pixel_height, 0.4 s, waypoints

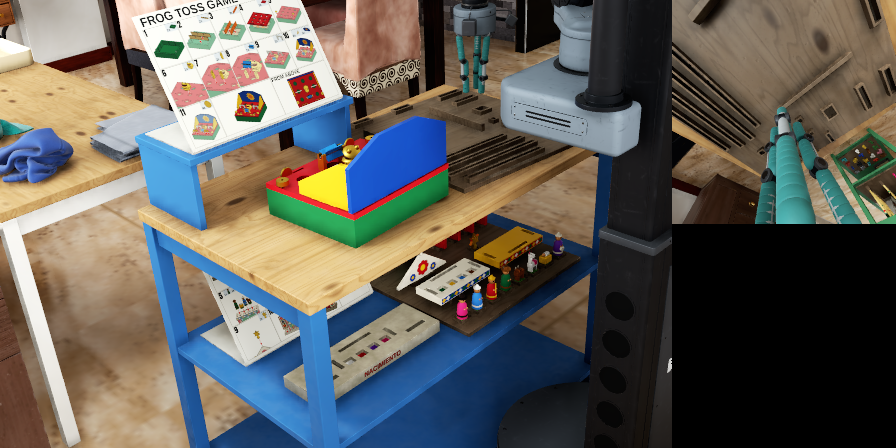R 291 685 2000, 0 100 -1, -64 0 77, 28. Base. Camera 816, -4 46 89, 100 8 0

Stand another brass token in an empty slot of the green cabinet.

R522079109501505500500
